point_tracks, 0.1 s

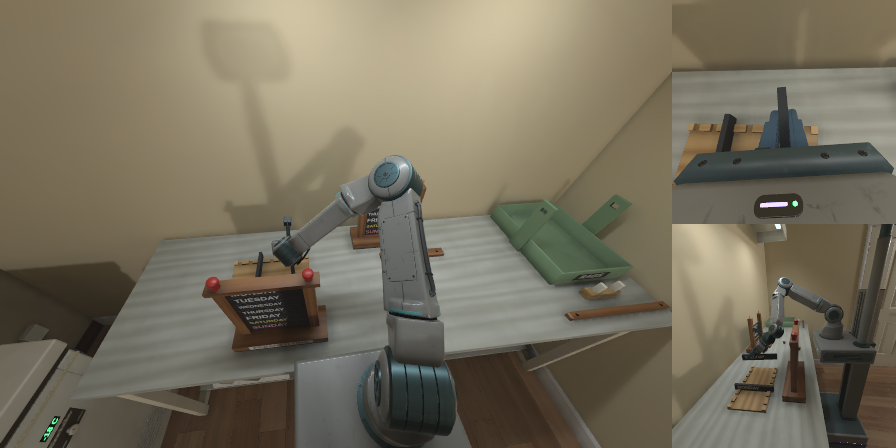R -179 72 866, -19 -3 98, 97 -14 18, 11. Base. Camera 798, 0 -71 -71
0: (288.1, 245.7, 0.748)
1: (284.6, 242.3, 0.863)
2: (292.8, 241.0, 0.869)
base: (0.000, 0.000, 0.000)

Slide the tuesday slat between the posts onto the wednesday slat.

0: (298.2, 233.5, 0.734)
1: (290.0, 232.7, 0.844)
2: (295.2, 231.5, 0.851)
